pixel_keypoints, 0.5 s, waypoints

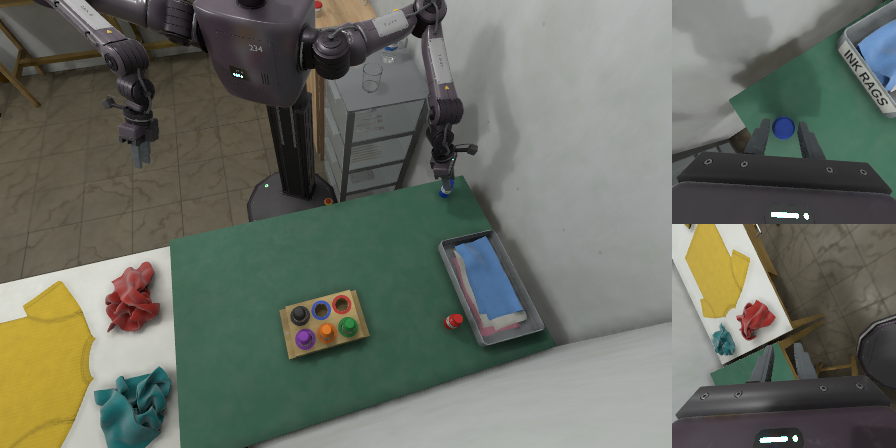R -567 -183 965, -25 80 55, 11 -54 83, 28. L 390 -143 1133, 39 58 72, -40 81 -44, 40. Base. Camera 996, 3 -46 -89

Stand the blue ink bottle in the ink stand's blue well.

R303346500 L606399500610445502614429498 B500500500
